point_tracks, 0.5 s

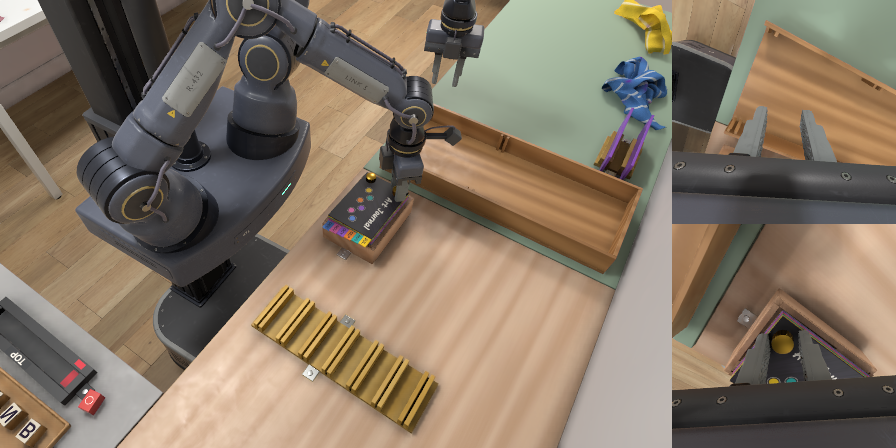R 130 -73 1007, -1 61 80, 14 79 -60, 29. L 240 -319 1062, 0 60 80, 97 18 -14, 33. Base. Camera 849, 0 -60 -80
0: (404.4, 145.5, 0.911)
1: (394.8, 179.2, 1.021)
2: (399.9, 196.7, 0.992)
10: (455.3, 26.7, 0.966)
11: (456.7, 79.2, 1.058)
12: (432.3, 75.7, 1.066)
base: (0.000, 0.000, 0.000)

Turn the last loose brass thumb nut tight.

0: (404.0, 145.0, 0.912)
1: (387.0, 182.5, 1.015)
2: (407.7, 192.3, 0.999)
10: (455.2, 26.6, 0.966)
11: (456.6, 79.1, 1.058)
12: (432.2, 75.6, 1.066)
